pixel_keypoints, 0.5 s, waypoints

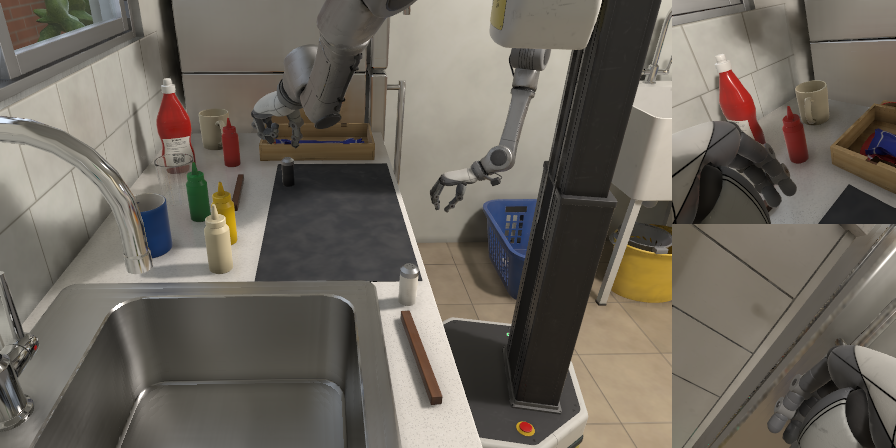R 345 -57 1666, -26 83 50, -95 -31 2, 15, tips 16 35 135, 25 66 135, 7 66 135, -11 66 131. L -115 -189 1130, 11 63 77, 89 28 -36, 42, tips 14 -22 134, 26 -80 135, 7 -80 136, -11 -43 71. Base. Camera 1400, 0 -88 -47

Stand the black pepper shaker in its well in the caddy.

R619424500611476500599469500t500500500m500500500r500499500 L445286537459370505437362511t500500500r500499499 B500500500
